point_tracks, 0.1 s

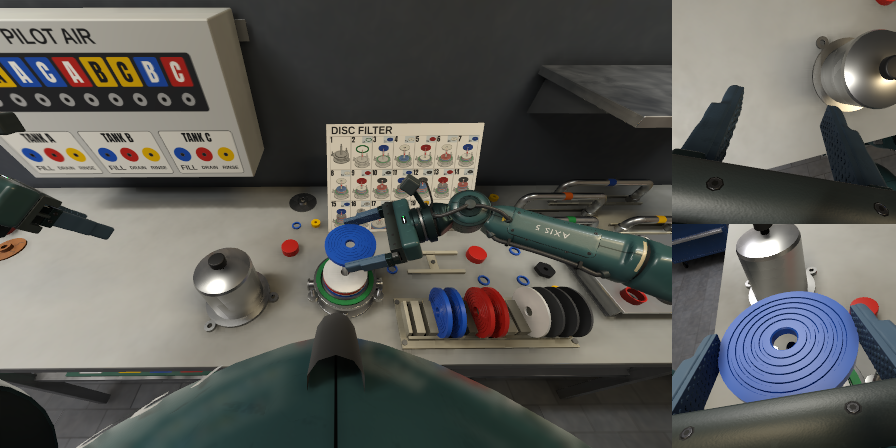R 30 36 476, -92 27 29, 0 -74 68, 97. L -398 0 395, 17 34 92, 91 31 -29, 61. Base. Head 0 47. Camera 559, 0 -68 -73
0: (413.4, 225.3, 0.441)
1: (352.0, 267.9, 0.437)
2: (349.4, 219.7, 0.516)
10: (-27.8, 187.6, 0.285)
11: (102.8, 231.3, 0.384)
12: (71.8, 215.7, 0.407)
base: (0.000, 0.000, 0.000)
head: (-0.001, 0.818)

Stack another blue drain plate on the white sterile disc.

0: (410.7, 227.6, 0.449)
1: (349.0, 265.4, 0.443)
2: (347.1, 221.6, 0.516)
10: (-28.1, 187.7, 0.284)
11: (102.7, 231.4, 0.384)
12: (71.7, 215.7, 0.407)
